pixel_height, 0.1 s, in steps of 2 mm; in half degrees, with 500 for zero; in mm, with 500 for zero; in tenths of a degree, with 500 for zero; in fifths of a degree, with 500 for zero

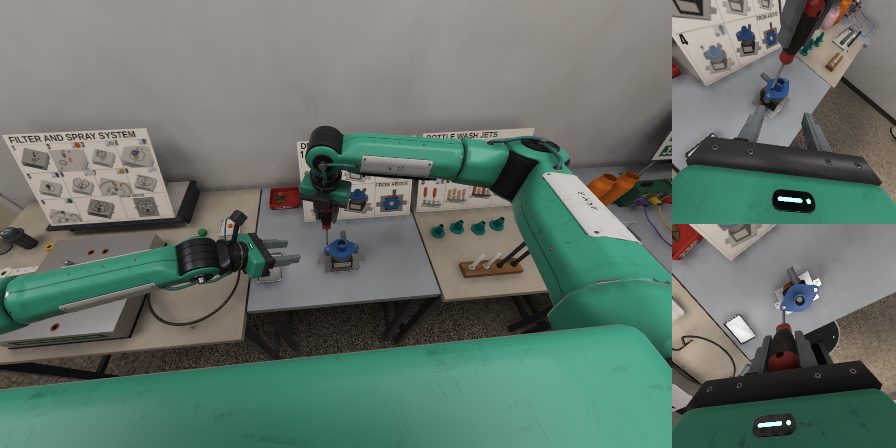R -24 500 404, -2 100 1, 97 2 -24, 33. L -121 542 322, 73 55 42, 59 -18 -79, 55. Base. Head -5 53. Camera 1622, 0 80 60, 100 0 0

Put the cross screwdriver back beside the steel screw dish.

R335212571505466510467 L299245547469483495500 B500500500 E499499
